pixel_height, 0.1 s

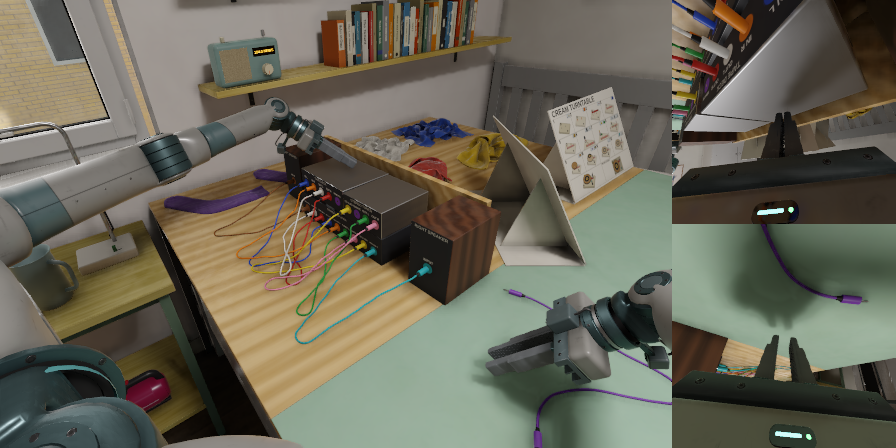R 241 540 400, -60 75 29, -44 -1 -90, 20. L 19 411 1002, 81 59 -4, 4 0 100, 3. Base. Camera 595, -3 53 85, 100 7 0

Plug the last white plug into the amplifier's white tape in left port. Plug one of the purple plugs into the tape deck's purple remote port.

R492359056501468500500 L351165171500499500503 B500500500
